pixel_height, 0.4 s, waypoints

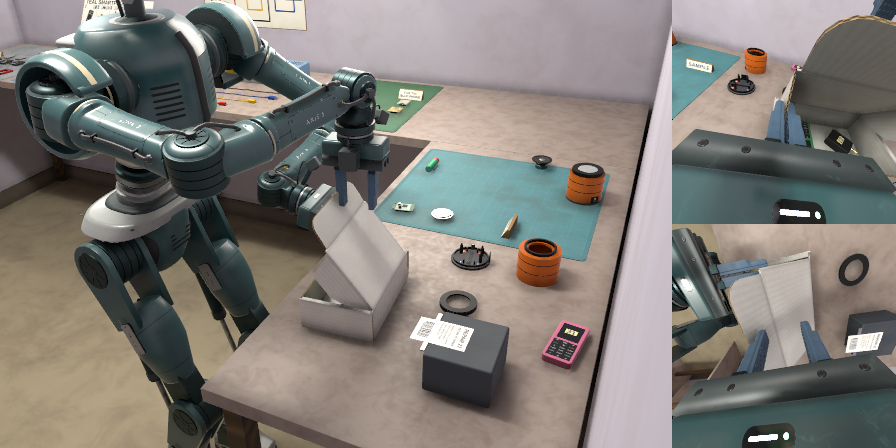R 15 525 1007, 0 100 0, 93 -1 -36, 45. L 24 622 1088, 89 23 -40, -41 2 -91, 2. Base. Camera 738, -2 49 87, 100 5 0

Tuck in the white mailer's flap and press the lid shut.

R346211185500500500501 L362224115500500501498 B500500500
